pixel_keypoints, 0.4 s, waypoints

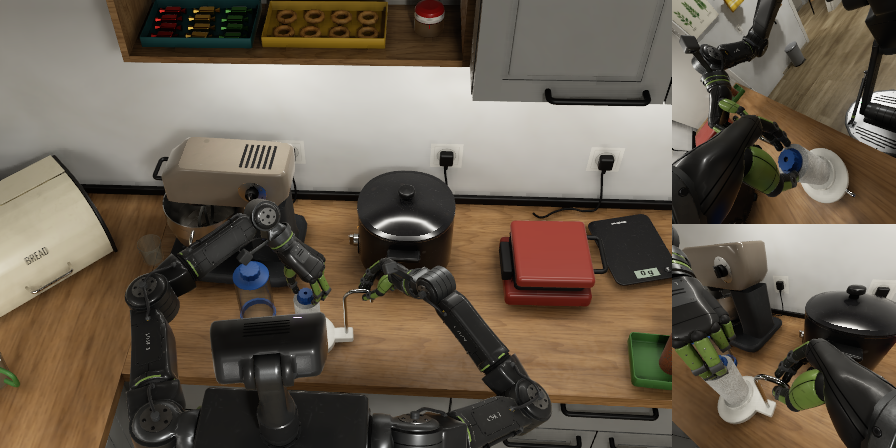R 70 153 1839, -61 56 56, -6 -74 67, 10, tips 15 34 125, 23 59 125, 7 59 125, -10 40 67, -21 39 60. L -68 158 1833, 4 68 73, -87 -34 37, 39, tips 15 -20 125, 24 -73 125, 6 -74 125, -10 -40 61, -22 -40 56. Camera 1637, -4 -67 -74

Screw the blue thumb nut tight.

R564557500530605501529593499t500500500i500500500m500500500r500500500l500500500 L466551500456604493483600506t499500500i500500500m500500500r500499504l500500503
